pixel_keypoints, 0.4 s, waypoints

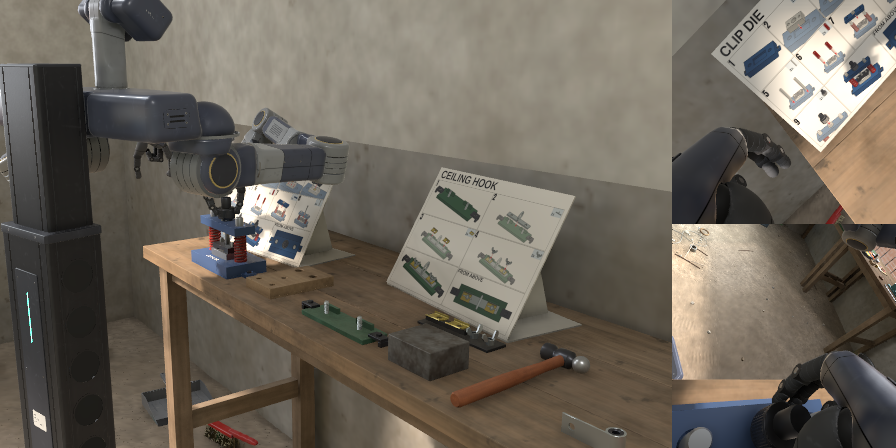R -274 -37 1868, 1 97 24, -100 0 2, 35, tips 14 21 124, 24 71 125, 6 71 125, -10 40 63, -21 40 56. L -509 -143 2094, 0 97 22, -91 10 -41, 70, tips 15 -4 125, 24 -89 126, 7 -89 126, -10 -40 66, -22 -39 59. Base. Camera 526, 0 -98 -22

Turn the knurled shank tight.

R387405500395478493385474507t502517496i499491498m500490497r500500496l500500497 L316359500302424499337421501t500500500i500499500m500500500r500500500l501500499 B500500500
